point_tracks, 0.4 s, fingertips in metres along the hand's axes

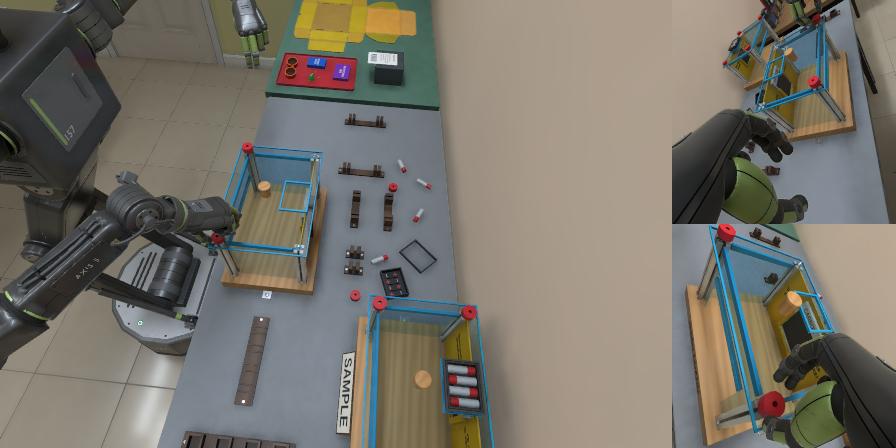R -256 19 781, -2 56 83, 74 -55 39, 35, tips 15 22 125, 24 71 125, 6 72 126, -10 40 66, -21 39 60. L -235 -458 989, 1 62 79, -36 -73 58, 44, tips 16 -18 124, 24 -76 125, 7 -76 125, -10 -40 66, -21 -39 60. Base. Camera 892, 3 -55 -83
0: (201.4, 197.4, 0.681)
1: (206.1, 238.7, 0.770)
2: (228.1, 224.6, 0.792)
3 thumb: (0.015, 0.022, 0.125)
4 index: (0.024, 0.071, 0.125)
5 middle: (0.006, 0.072, 0.126)
6 ring: (-0.010, 0.040, 0.066)
7 little: (-0.021, 0.039, 0.060)
10: (240.1, 9.5, 0.895)
11: (247.0, 51.5, 1.008)
12: (252.0, 62.3, 0.971)
13 thumb: (0.016, -0.018, 0.124)
14 index: (0.024, -0.076, 0.125)
15 middle: (0.007, -0.076, 0.125)
16 ring: (-0.010, -0.040, 0.066)
17 little: (-0.021, -0.039, 0.060)
base: (0.000, 0.000, 0.000)

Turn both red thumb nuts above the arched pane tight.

0: (198.8, 191.6, 0.667)
1: (204.3, 235.6, 0.754)
2: (226.0, 218.9, 0.779)
4 index: (0.024, 0.073, 0.125)
5 middle: (0.006, 0.073, 0.126)
10: (238.6, 20.5, 0.881)
11: (243.9, 62.5, 0.991)
12: (253.6, 71.6, 0.962)
13 thumb: (0.015, -0.020, 0.124)
14 index: (0.024, -0.075, 0.125)
15 middle: (0.006, -0.075, 0.125)
16 ring: (-0.010, -0.040, 0.067)
